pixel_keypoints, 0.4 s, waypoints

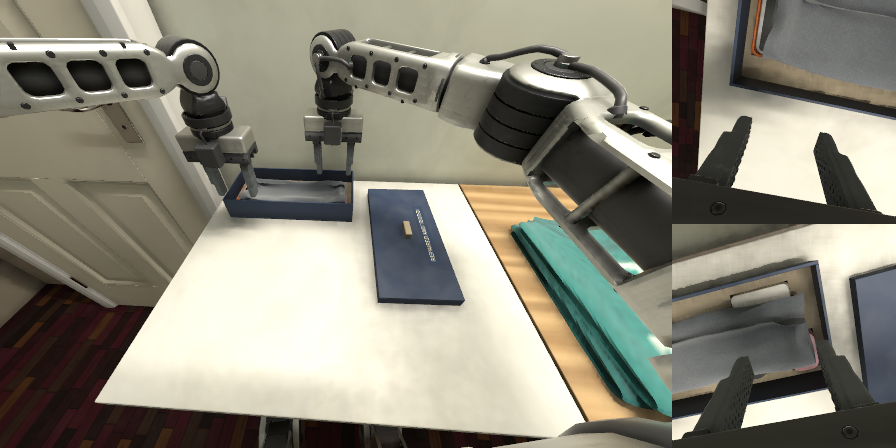R -4 -127 511, 0 69 72, 100 5 -5, 55. L -201 -71 455, 0 69 72, 100 5 -5, 55. Base. Head -6 46. Camera 382, 0 -70 -72

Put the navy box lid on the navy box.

R497333499 L378360501419448500383446501 B492500480
